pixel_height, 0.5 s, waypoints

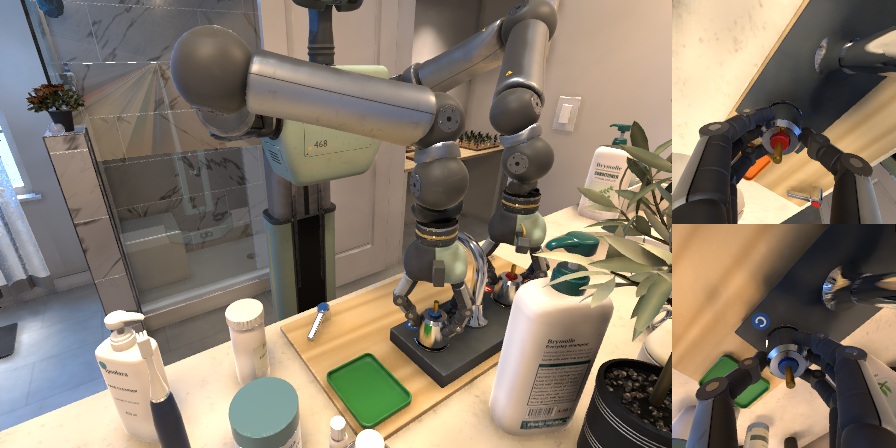R 151 382 459, 6 100 -1, 99 -6 -15, 40, tips 0 -26 144, 23 20 147, 0 32 147, -23 20 146. L 324 381 568, 5 100 -2, -92 5 40, 40, tips 0 26 144, 23 -21 146, 0 -31 147, -23 -21 145. Base. Camera 467, -1 41 91, 100 1 0

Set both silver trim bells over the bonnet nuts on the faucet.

R431316090500511500485t500526490i500486495m500480494r500486496 L508277090501511501485t500475491i500509497m500524493r500511497 B500500500
